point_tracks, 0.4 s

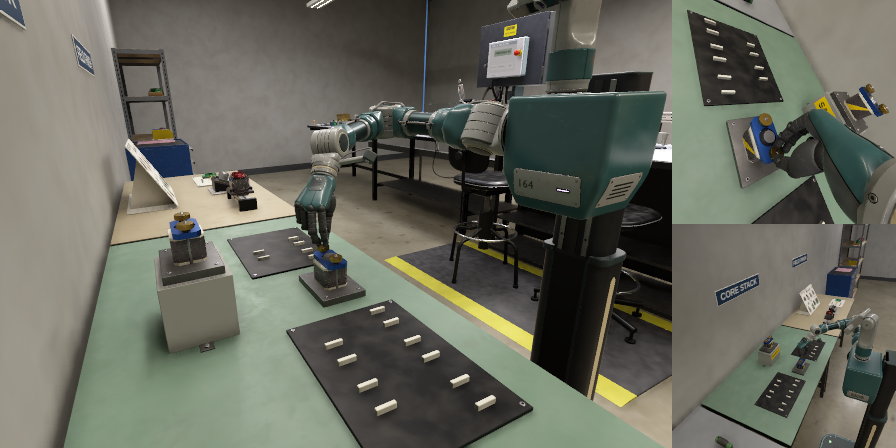R -27 32 842, 4 95 32, -35 31 -88, 7, tips 15 36 125, 24 57 125, 7 57 126, -10 40 66, -22 39 60. Base. Camera 390, -3 -95 -31
0: (319.6, 184.6, 0.804)
1: (324.9, 235.2, 0.854)
2: (320.4, 239.3, 0.830)
3: (0.015, 0.036, 0.125)
4: (0.024, 0.057, 0.125)
5: (0.007, 0.057, 0.126)
6: (-0.010, 0.040, 0.066)
7: (-0.022, 0.039, 0.060)
base: (0.000, 0.000, 0.000)

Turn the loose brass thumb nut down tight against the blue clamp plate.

0: (318.6, 185.1, 0.804)
1: (319.5, 235.9, 0.854)
2: (324.1, 239.6, 0.831)
3: (0.015, 0.036, 0.124)
4: (0.024, 0.058, 0.126)
5: (0.007, 0.058, 0.126)
6: (-0.010, 0.040, 0.065)
7: (-0.021, 0.039, 0.060)
